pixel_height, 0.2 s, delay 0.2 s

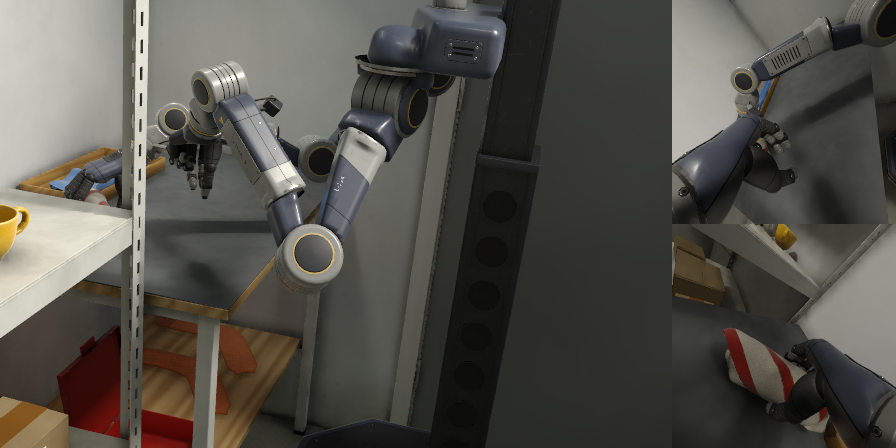R -404 536 1392, -18 98 -12, -82 -21 -53, 58, tips 16 10 124, 21 83 126, 4 83 126, -13 83 121, -27 83 109. L -195 426 1306, -2 100 4, 42 5 -90, 28, tips 15 -25 125, 24 -69 125, 6 -68 125, -10 -40 66, -22 -39 59. Base. Camera 569, 3 34 94, 99 -10 0

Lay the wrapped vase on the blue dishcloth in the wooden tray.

R095216033500500500484t501525496i500489499m500493498r500495500l500496500 L201185143500500500500t500500500i501500500r500500500l500500499 B500500500
